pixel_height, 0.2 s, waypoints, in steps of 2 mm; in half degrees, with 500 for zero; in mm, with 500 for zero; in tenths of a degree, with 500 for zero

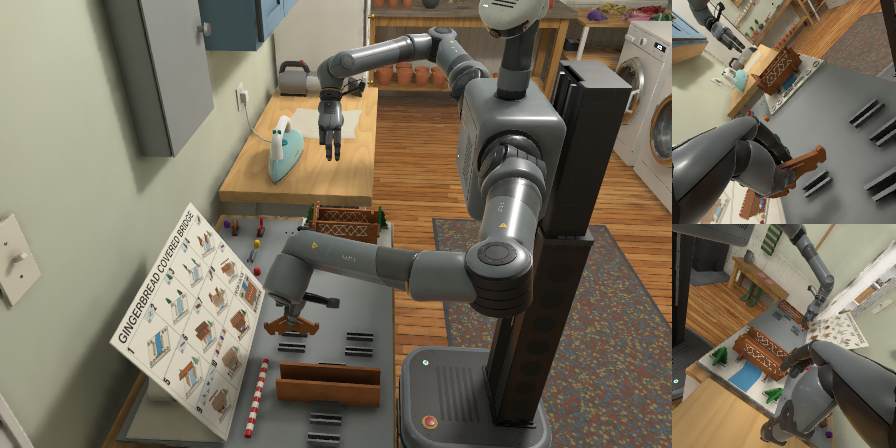R -9 630 1315, 0 100 0, -9 0 -100, 75, tips 17 1 124, 28 92 125, 6 93 125, -13 40 67. L -101 758 759, -17 99 1, -4 0 -100, 2, tips 17 -37 123, 24 -56 125, 6 -56 124, -13 -41 59. Base. Camera 1638, 0 56 83, 100 1 0

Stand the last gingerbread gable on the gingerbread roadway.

R334148504t500500500i500500500m500500500r500500500 L296293455500483500498t502489496i499508497m500505498r500499498 B500500500
